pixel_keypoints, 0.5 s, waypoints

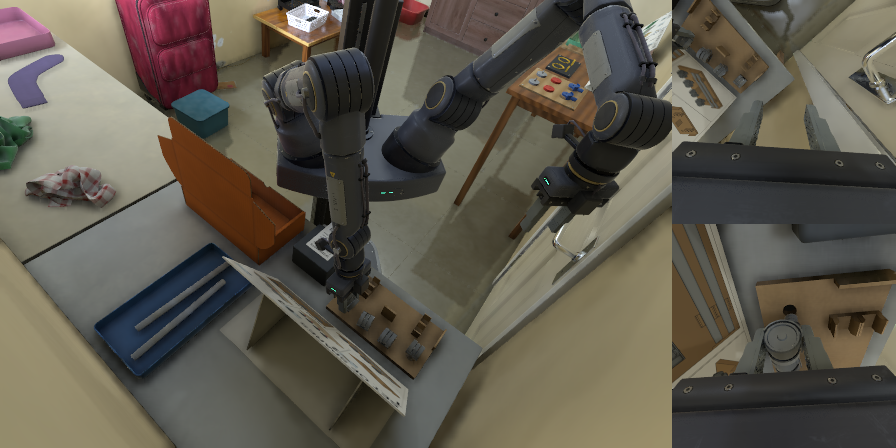R 32 191 914, 2 73 68, 63 -54 56, 38. L 377 1 679, -14 64 76, 99 2 16, 46. Base. Camera 868, 13 -64 -76

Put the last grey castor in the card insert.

R511568503509618514514611491 L745428500 B500500500
